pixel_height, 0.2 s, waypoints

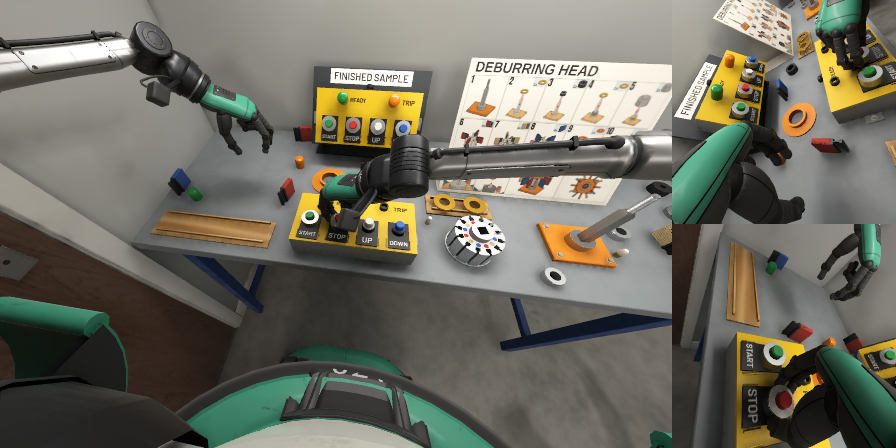R 1 392 282, 0 100 0, -76 -1 65, 30, tips 13 23 124, 24 69 126, 6 68 125, -10 41 57, -22 42 51. L -206 331 453, -1 100 -1, -97 -1 -23, 46, tips 15 -16 124, 24 -77 126, 6 -77 126, -10 -40 66, -21 -39 60. Base. Head 9 49. Camera 464, -1 82 57, 100 2 0

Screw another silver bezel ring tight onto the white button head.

R338220072500551500484t505520495i499490498m500490497r500502499l501499500 L251147133500502500499t501500500i500500500m500501500r500500500l501500500 B500500500 E500500
